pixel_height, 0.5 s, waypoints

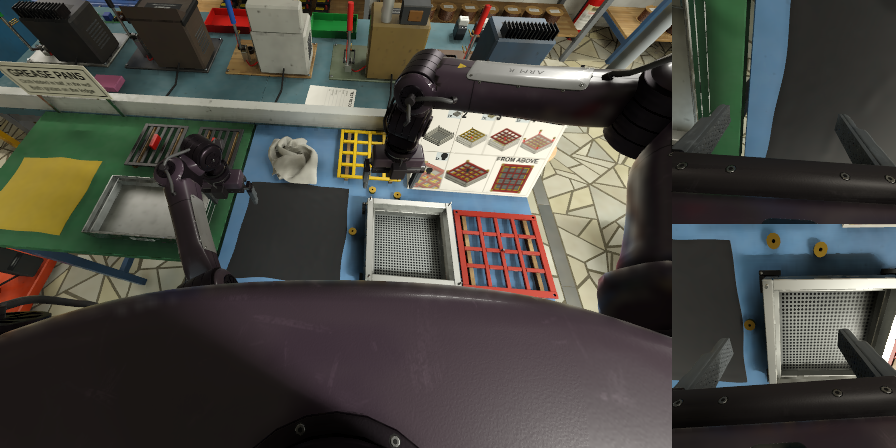R 138 554 376, 0 100 0, 100 0 -1, 110. L -304 660 388, 0 100 0, 100 0 -1, 110. Base. Camera 769, 0 91 42, 100 0 0

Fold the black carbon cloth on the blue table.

R387182215500500500500 L234198109500500500500 B517605467
